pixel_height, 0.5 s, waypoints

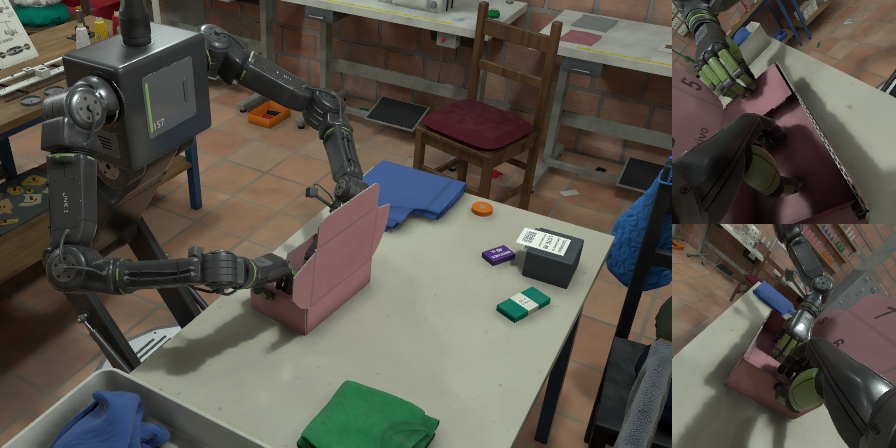R -113 984 1253, 20 95 23, 60 -31 74, 16, tips 15 35 122, 21 64 125, 4 67 124, -12 64 122, -28 66 109. L -20 1042 1374, 0 100 0, 57 0 82, 59, tips 16 -10 124, 20 -85 125, 4 -82 125, -12 -85 122, -27 -87 110. Base. Camera 1059, 1 54 84, 100 -2 0

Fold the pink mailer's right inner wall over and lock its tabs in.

R274296061491501507502t500499501i500501500m500501501r500499500l500500500 L318283003502501500501t499500500i501501500m500499500r500500500l500500500
